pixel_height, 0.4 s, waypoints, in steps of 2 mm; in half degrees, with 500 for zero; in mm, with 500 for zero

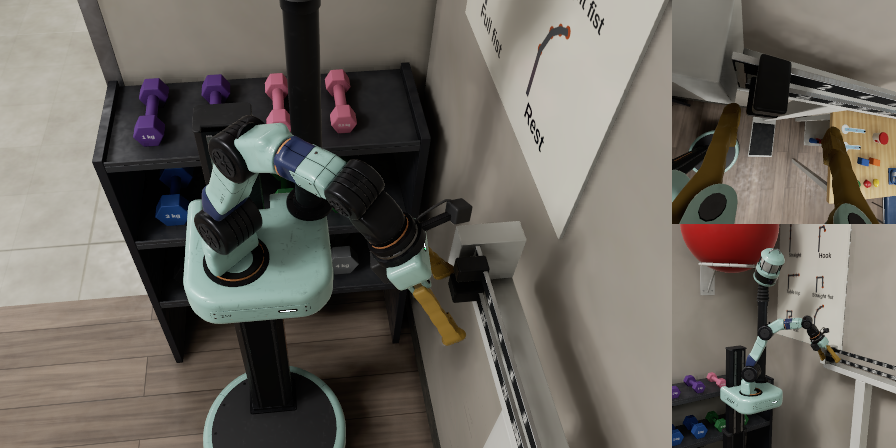R 147 713 453, 56 81 -15, -2 -17 -99, 100. Camera 2033, 0 77 63, 100 0 0

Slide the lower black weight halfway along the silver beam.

R453327660493505497500
